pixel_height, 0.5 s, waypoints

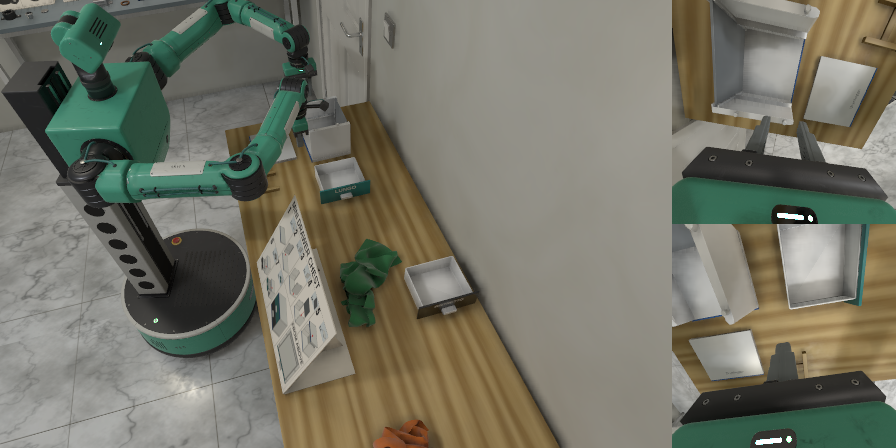R -159 991 1161, -1 100 2, 28 2 -96, 0. L -156 952 1387, 2 100 -1, -96 1 -29, 40. Base. Camera 1148, -3 78 63, 100 4 0

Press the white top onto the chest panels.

R281150090503500501501 L271108111498501500500 B500500500
